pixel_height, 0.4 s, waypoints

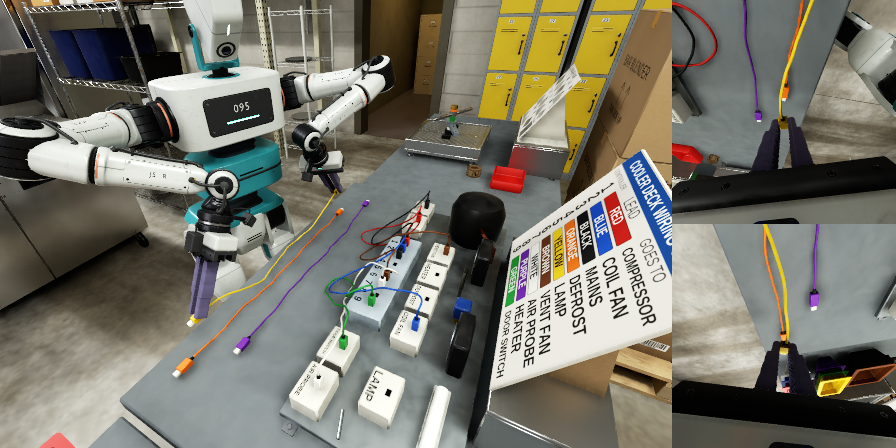R -294 498 448, -23 84 -49, 72 -19 -67, 15. L -15 500 968, 28 84 46, -95 18 25, 15. Base. Camera 599, -2 55 83, 100 3 0

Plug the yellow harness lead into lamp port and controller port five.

R230298160512531459485 L341187152459469487485
